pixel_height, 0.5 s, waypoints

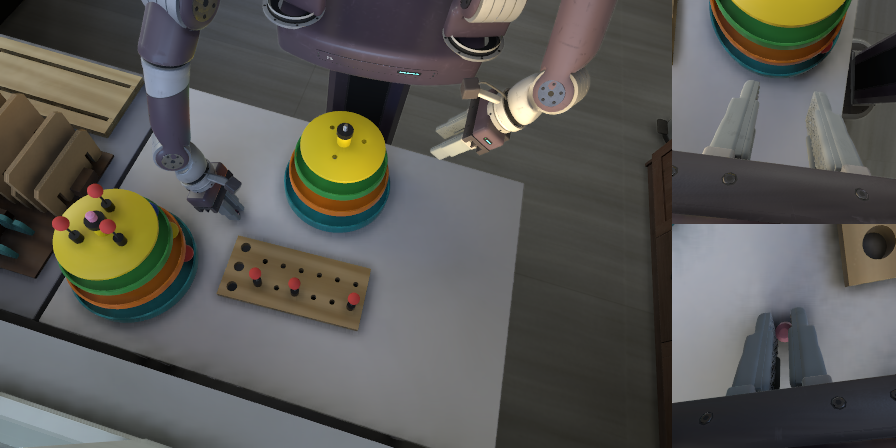R -161 868 438, 39 92 -9, -24 1 -97, 14. L 250 642 486, -51 85 16, 30 0 95, 40. Base. Camera 887, 7 90 43, 100 -8 0

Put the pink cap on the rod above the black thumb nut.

R234201059500500500487 L442140245500500500500 B500500500
